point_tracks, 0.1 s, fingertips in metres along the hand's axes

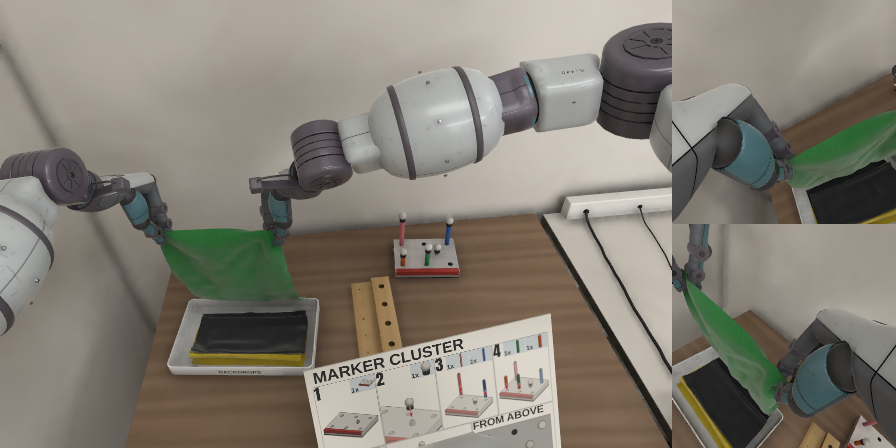R -109 21 906, -10 82 56, -39 -55 73, 0, tips 22 51 151, 31 69 154, 6 67 153. L -328 15 901, 26 72 64, -3 67 -74, 0, tips 19 -49 153, 29 -63 155, 6 -60 154. Base. Camera 931, -6 -74 -66
0: (279.5, 178.7, 0.838)
1: (278.8, 237.1, 0.898)
2: (275.5, 231.1, 0.913)
3 thumb: (0.022, 0.051, 0.151)
4 index: (0.031, 0.069, 0.154)
5 middle: (0.006, 0.067, 0.153)
10: (125.8, 181.2, 0.825)
11: (158.8, 234.5, 0.894)
12: (162.0, 227.3, 0.909)
13 thumb: (0.019, -0.049, 0.153)
14 index: (0.029, -0.063, 0.155)
15 middle: (0.006, -0.060, 0.154)
base: (0.000, 0.000, 0.000)

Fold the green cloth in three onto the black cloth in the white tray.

0: (279.2, 180.6, 0.834)
1: (278.5, 239.2, 0.894)
2: (275.2, 233.2, 0.909)
3 thumb: (0.024, 0.069, 0.145)
4 index: (0.030, 0.056, 0.149)
5 middle: (0.006, 0.063, 0.151)
10: (124.7, 183.2, 0.821)
11: (157.9, 236.7, 0.890)
12: (161.1, 229.4, 0.905)
13 thumb: (0.024, -0.074, 0.144)
14 index: (0.029, -0.044, 0.147)
15 middle: (0.007, -0.052, 0.150)
